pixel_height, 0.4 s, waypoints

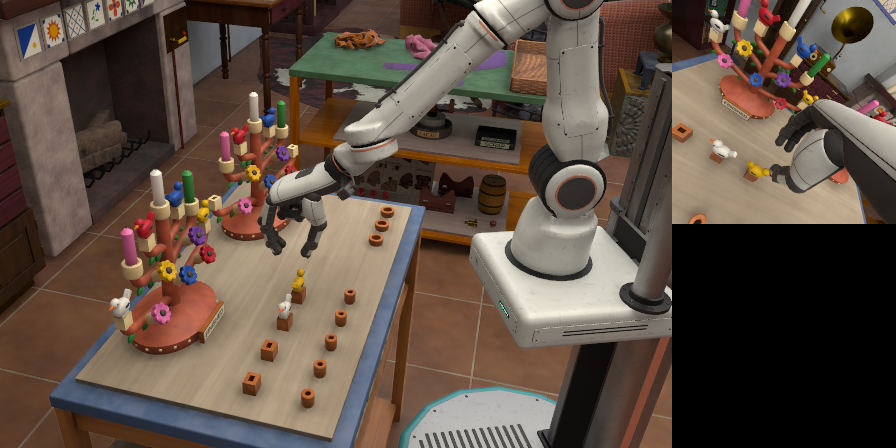R -68 740 1126, -5 100 3, -96 -5 26, 35, tips 21 38 176, 34 95 178, 9 95 178, -14 57 94, -30 56 84. Base. Camera 879, 1 52 85, 100 -3 0

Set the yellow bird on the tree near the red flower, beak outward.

R298261108496499496499t500501500i500500501r500500500l500500500 B500500500
